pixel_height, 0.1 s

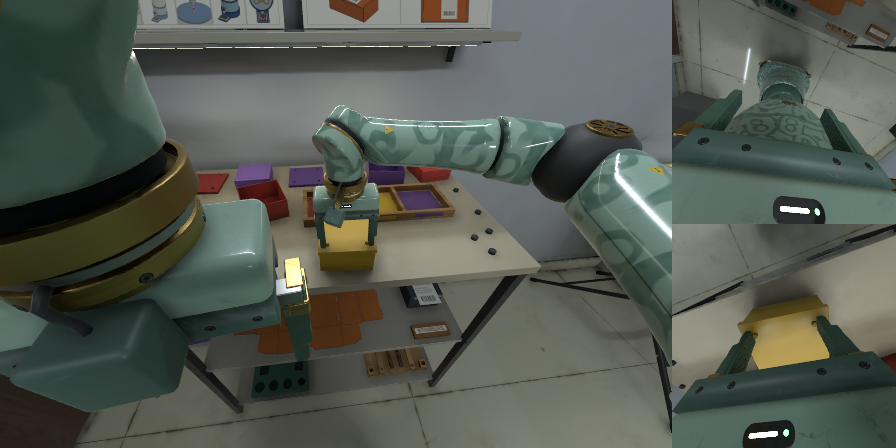R 22 339 350, 5 100 4, -100 5 -2, 87. L -86 188 69, 0 100 0, 98 0 22, 110. Base. Head -13 40. Camera 415, 0 65 76, 100 0 0

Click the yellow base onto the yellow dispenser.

R346239075498500502494 L217359227
